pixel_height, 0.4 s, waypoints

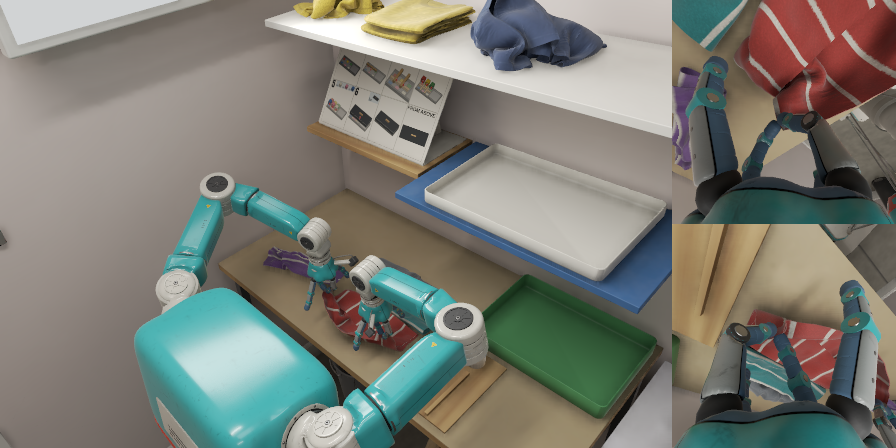R 22 1073 983, 9 99 8, -57 -2 82, 0, tips 0 -20 124, 76 0 122, 0 -6 122, -75 0 122. L -113 1070 1141, 7 100 7, 68 0 -73, 0, tips 0 -1 120, 76 0 122, 0 -14 120, -80 0 120. Base. Camera 1153, -5 59 80, 100 8 0

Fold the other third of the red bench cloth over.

R385324083504517499499t500509496i499500500m500494496r499500500 L332286083498500502499t500498499i500500500m500503498r496500498 B500500500
